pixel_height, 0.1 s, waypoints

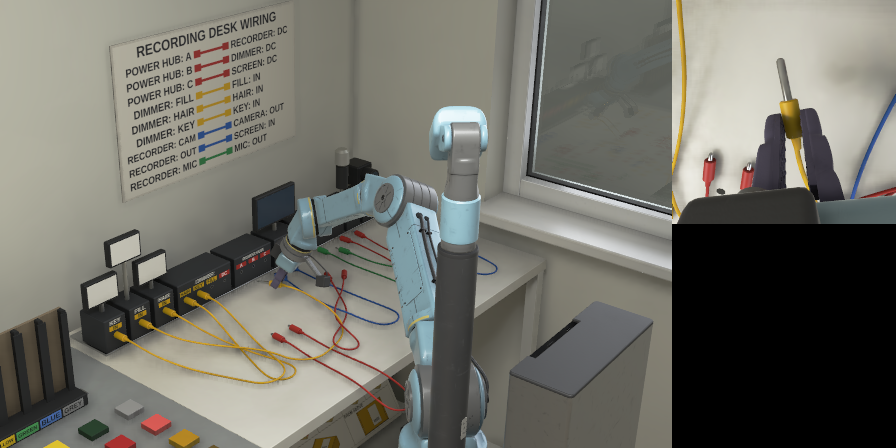R -124 1081 2069, -43 89 17, 37 0 93, 12. Base. Camera 1155, 0 41 91, 100 -1 0

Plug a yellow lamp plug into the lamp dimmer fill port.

R254282074501518500488
